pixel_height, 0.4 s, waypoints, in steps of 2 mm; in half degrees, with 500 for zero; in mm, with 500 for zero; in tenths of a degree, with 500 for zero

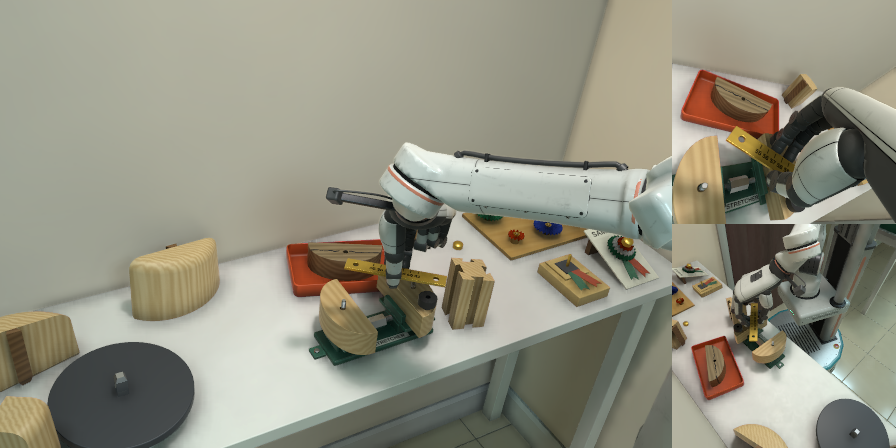R 147 743 939, 1 100 0, 20 0 98, 22, tips 22 46 177, 33 89 178, 9 88 178, -15 60 79, -31 60 72. Base. Camera 1681, 4 57 82, 100 -6 0

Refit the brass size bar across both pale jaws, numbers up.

R388270469501464500485t500509498i499496499m500494498r500500500l501499501 B500500500
